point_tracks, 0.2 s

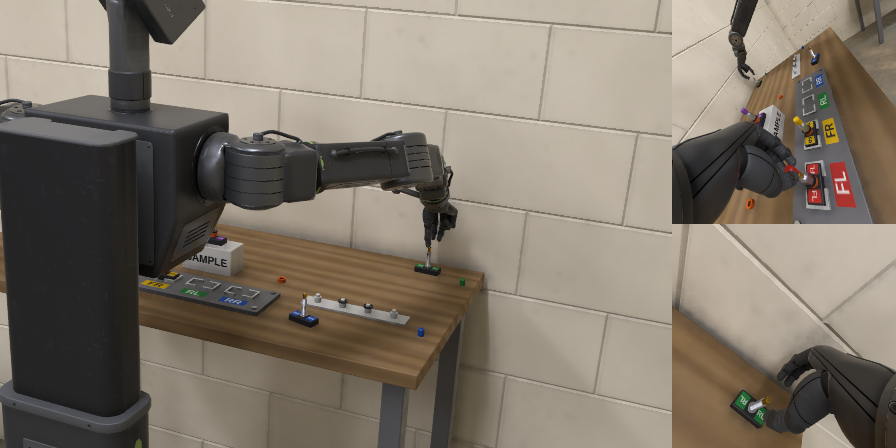R 216 33 1933, -5 95 31, 44 -26 86, 38, tips 13 14 105, 20 65 105, 5 65 105, -9 33 56, -18 32 50. L -438 21 1816, -5 95 31, -99 0 -16, 5, tips 14 -30 104, 20 -48 106, 5 -47 105, -9 -35 49, -18 -35 44. Base. Camera 1567, 5 -95 -31
0: (436.3, 186.4, 1.895)
1: (427.0, 241.6, 1.908)
2: (435.9, 234.4, 1.958)
3: (0.013, 0.014, 0.105)
4: (0.020, 0.065, 0.105)
5: (0.005, 0.065, 0.105)
6: (-0.009, 0.033, 0.056)
7: (-0.018, 0.032, 0.050)
10: (125.3, 177.7, 1.778)
11: (120.5, 232.8, 1.814)
12: (132.5, 232.8, 1.818)
13: (0.014, -0.030, 0.104)
14: (0.020, -0.048, 0.106)
15: (0.005, -0.047, 0.105)
16: (-0.009, -0.035, 0.049)
17: (-0.018, -0.035, 0.044)
base: (0.000, 0.000, 0.000)

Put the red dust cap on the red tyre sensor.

0: (436.3, 186.4, 1.895)
1: (427.0, 241.6, 1.908)
2: (435.8, 234.4, 1.958)
4: (0.020, 0.064, 0.105)
5: (0.005, 0.064, 0.105)
10: (125.8, 181.2, 1.781)
11: (122.1, 236.1, 1.817)
12: (131.9, 236.1, 1.820)
13: (0.015, -0.038, 0.102)
14: (0.019, -0.043, 0.104)
15: (0.005, -0.043, 0.104)
